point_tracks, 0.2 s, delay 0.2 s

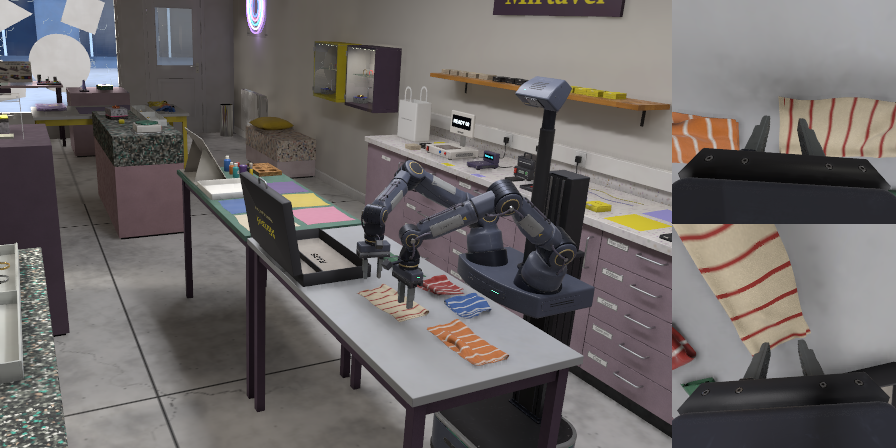R 127 180 2288, -3 95 30, -97 4 -23, 39. L 224 252 2091, -4 95 30, -46 -29 84, 39. Base. Camera 1774, 4 -95 -30
0: (372.7, 241.9, 2.252)
1: (378.9, 273.4, 2.295)
2: (362.9, 274.3, 2.281)
10: (407.1, 266.3, 2.054)
11: (399.4, 297.3, 2.116)
12: (409.4, 304.4, 2.066)
base: (0.000, 0.000, 0.000)

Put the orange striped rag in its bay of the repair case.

0: (377.5, 237.8, 2.231)
1: (384.1, 270.7, 2.265)
2: (367.2, 269.8, 2.268)
10: (420.5, 262.4, 2.015)
11: (412.3, 294.2, 2.076)
12: (422.6, 301.4, 2.026)
